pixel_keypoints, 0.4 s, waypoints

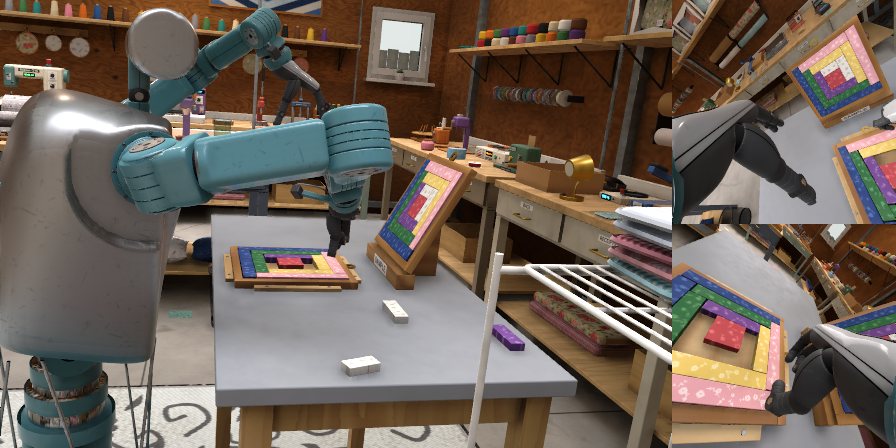R -2 63 1285, -12 96 27, 21 -24 95, 20, tips 16 22 106, 17 71 107, 6 43 74. L -79 -231 1397, -8 97 23, -87 4 -48, 96, tips 15 12 123, 21 -106 124, 4 -106 125. Base. Camera 411, 8 -97 -23

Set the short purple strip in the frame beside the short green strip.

R562482426548574426561566427t500500500i500500500m500500499 L468267500 B500500500
